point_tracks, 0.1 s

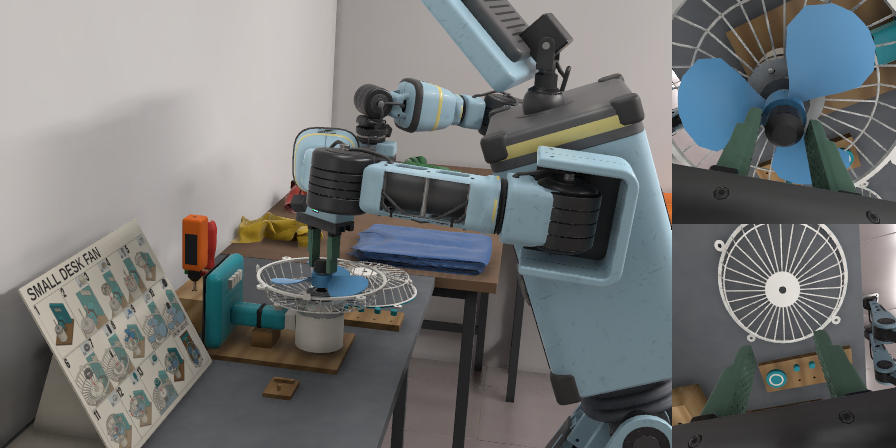R 71 -67 2204, -5 96 27, 98 10 -18, 52. L -25 74 1859, -5 96 26, -67 -23 70, 39. Base. Camera 734, 5 -96 -26
0: (369.8, 140.1, 2.172)
1: (351.0, 191.5, 2.210)
2: (382.6, 194.5, 2.198)
10: (324.7, 200.6, 1.827)
11: (311.6, 258.3, 1.880)
12: (332.4, 266.3, 1.838)
base: (0.000, 0.000, 0.000)

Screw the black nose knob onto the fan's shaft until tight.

0: (369.8, 140.2, 2.173)
1: (350.9, 191.6, 2.211)
2: (382.6, 194.6, 2.198)
10: (324.7, 200.7, 1.827)
11: (314.1, 259.4, 1.874)
12: (329.7, 265.3, 1.843)
